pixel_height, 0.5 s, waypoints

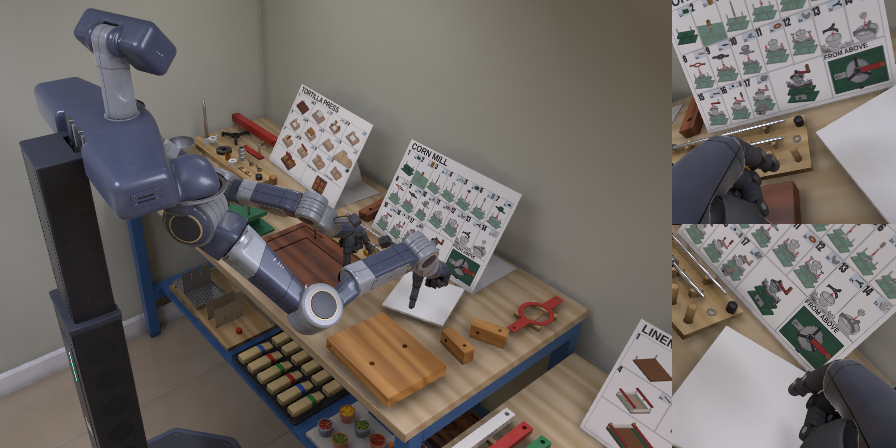R 233 1079 1351, -6 100 4, 55 0 84, 72, tips 15 -12 123, 16 105 124, 6 44 74, -10 40 66, -22 39 60. L 72 1058 1452, 22 96 -15, -56 0 -83, 72, tips 15 12 123, 16 -106 124, 6 -44 74, -10 -40 66, -22 -39 60. Base. Camera 1172, 1 54 84, 100 -1 0

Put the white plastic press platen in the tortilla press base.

R422290094500500500499t500500500i500500500m500500501r500500500l501501500 L357259115500500500499t500500500i500500500m501500501r500500500l501500501 B568433536
